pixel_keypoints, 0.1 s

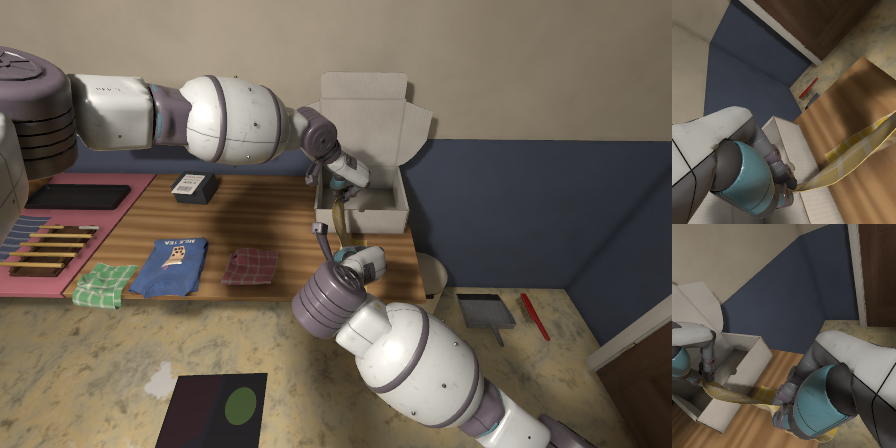R 19 69 679, -36 -5 93, 93 -5 35, 0, tips 21 48 154, 30 63 155, 6 60 155. L 21 -78 850, -20 42 88, -98 -3 -20, 0, tips 18 -47 154, 30 -59 154, 5 -60 154. Base. Head 0 43. Camera 1504, 0 -73 -68

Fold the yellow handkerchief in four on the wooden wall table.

R522566517494552513505550516t502517494i499488495m500496498 L509427511497463510504463510t506483494i499507497m501504498 E499500
